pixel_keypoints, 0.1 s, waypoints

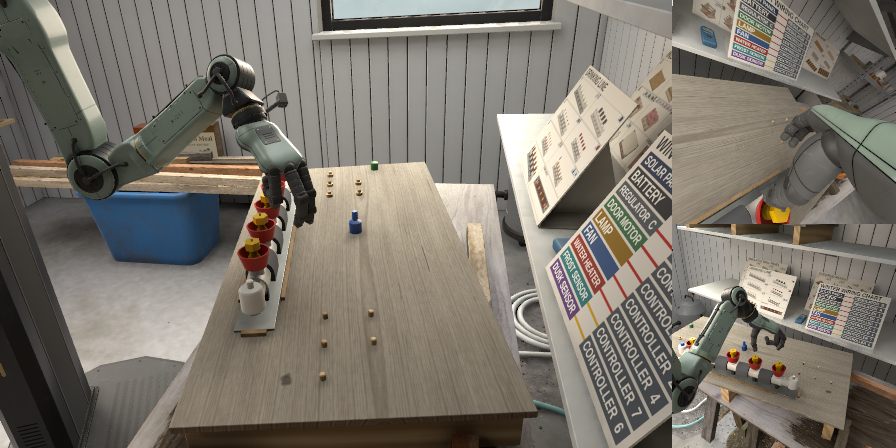R -90 -30 965, 6 90 44, 60 32 -73, 80, tips 19 9 149, 30 109 150, 8 107 150, -14 49 80. Base. Camera 1264, -7 -90 -44

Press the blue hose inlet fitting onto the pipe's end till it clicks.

R461377539454459523481471553t500512500i500487500m500486500r500500499 B500500499
